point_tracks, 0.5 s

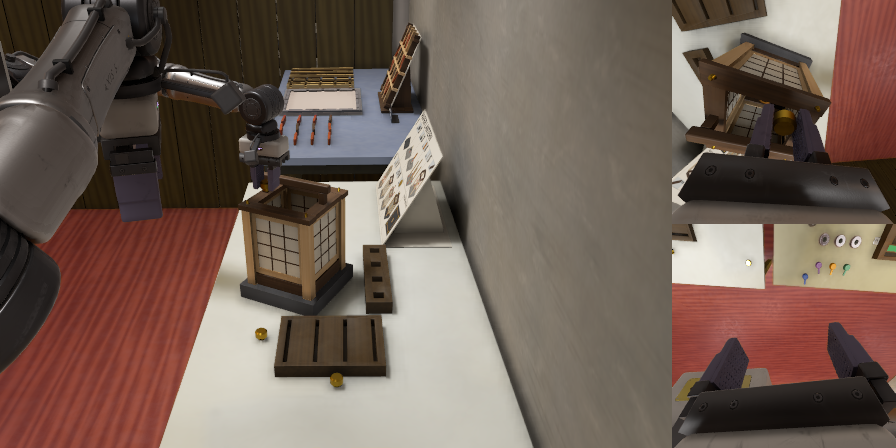R -204 -39 667, 1 89 45, 24 43 -87, 94. L -153 -92 1387, 1 90 44, -94 -14 30, 25. Base. Camera 854, -2 -89 -45
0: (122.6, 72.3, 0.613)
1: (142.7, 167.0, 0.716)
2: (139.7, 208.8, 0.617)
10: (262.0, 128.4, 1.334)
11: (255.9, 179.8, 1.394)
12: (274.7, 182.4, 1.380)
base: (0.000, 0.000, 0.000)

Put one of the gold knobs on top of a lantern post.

0: (122.7, 72.4, 0.613)
1: (142.8, 167.0, 0.716)
2: (139.8, 208.8, 0.617)
10: (315.1, 109.6, 1.370)
11: (309.9, 163.4, 1.415)
12: (323.5, 160.0, 1.433)
